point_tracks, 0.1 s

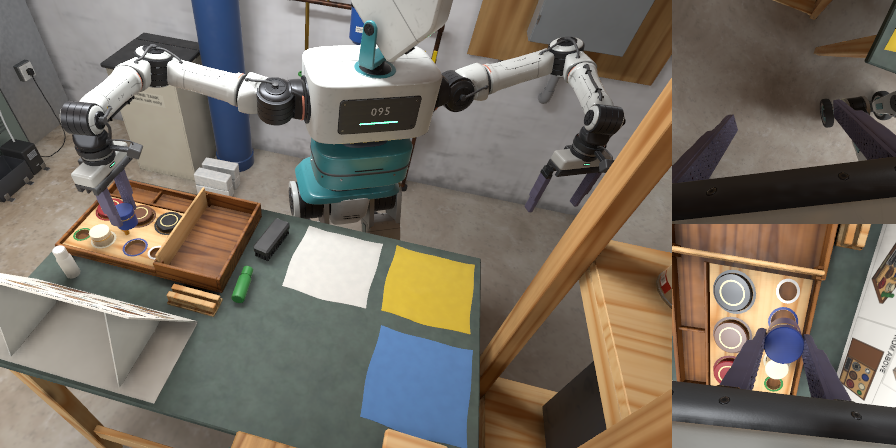R -503 -26 1007, -6 68 73, -23 70 -68, 47. L 577 -55 1132, -7 68 73, -97 12 -20, 128. Base. Camera 898, 7 -68 -73
0: (105.7, 172.9, 0.919)
1: (130.1, 202.5, 1.029)
2: (114.0, 221.8, 0.984)
10: (573.4, 167.2, 1.045)
11: (527.5, 205.4, 1.117)
12: (575.9, 199.4, 1.147)
base: (0.000, 0.000, 0.000)

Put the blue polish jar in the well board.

0: (108.4, 183.6, 0.946)
1: (131.2, 212.1, 1.054)
2: (116.7, 229.8, 1.012)
10: (573.5, 167.2, 1.045)
11: (527.5, 205.4, 1.117)
12: (575.9, 199.4, 1.147)
